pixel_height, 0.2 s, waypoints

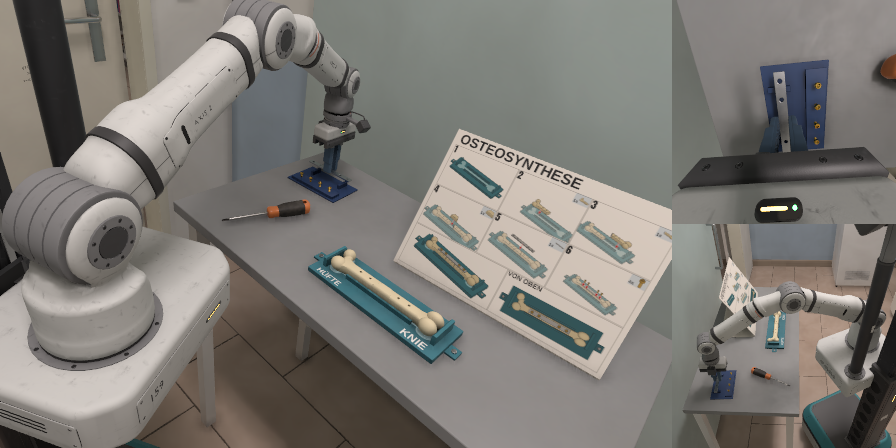R 54 549 1079, 0 100 -1, -65 -1 -76, 13. Base. Camera 596, 7 56 83, 99 -12 0

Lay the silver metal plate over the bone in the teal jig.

R334164073500501500487 B500500500
